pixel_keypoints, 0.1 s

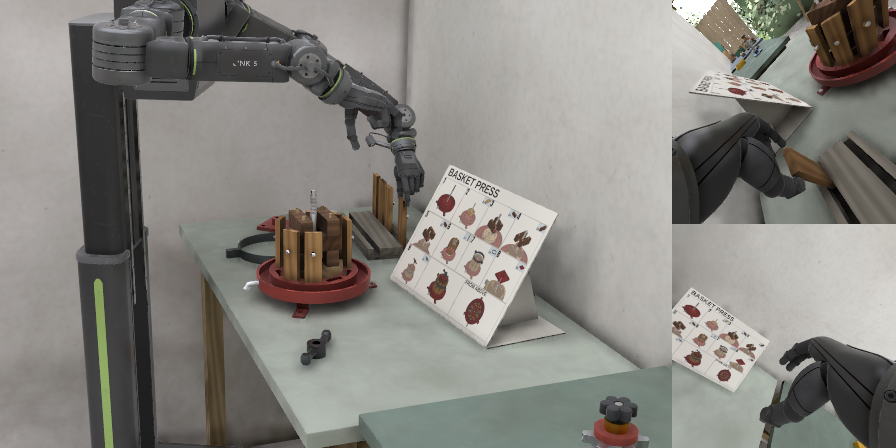R 68 -153 1774, 21 87 45, 92 -33 20, 59, tips 12 4 105, 20 75 105, 6 75 106, -9 34 55, -18 33 50. L 168 -63 2494, 0 95 31, -23 -30 92, 31, tips 12 -10 105, 12 -69 105, 6 -37 62, -8 -34 56, -18 -32 50. Base. Camera 847, 1 -95 -31

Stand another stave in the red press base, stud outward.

R523275500515381500558358500t500500500i500500500m500500500r500500499l500500499 L567394501563459502569468499t500500500i500500500m500500499r500500500l500500499 B500500500
